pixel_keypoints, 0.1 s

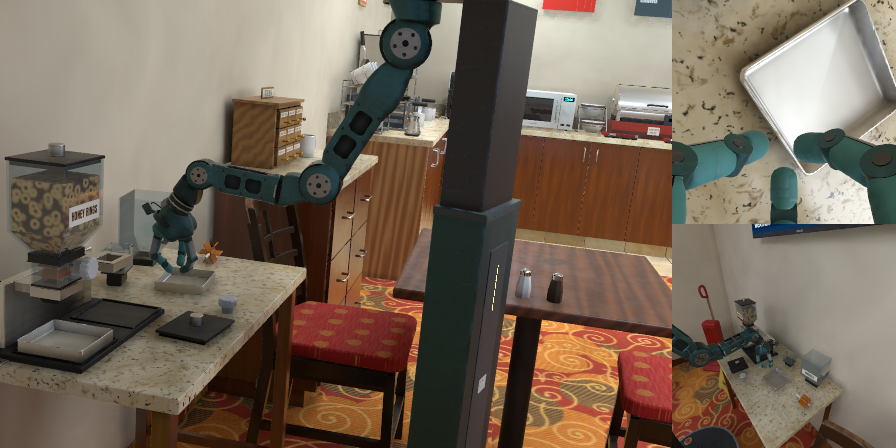R -371 96 1741, -5 84 54, 91 -18 36, 19, tips 0 -21 152, 14 8 151, -14 8 151. Base. Camera 585, 8 -97 -22

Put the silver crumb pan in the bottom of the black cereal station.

R340500502333566502353560503t500499501i504503502m496503502
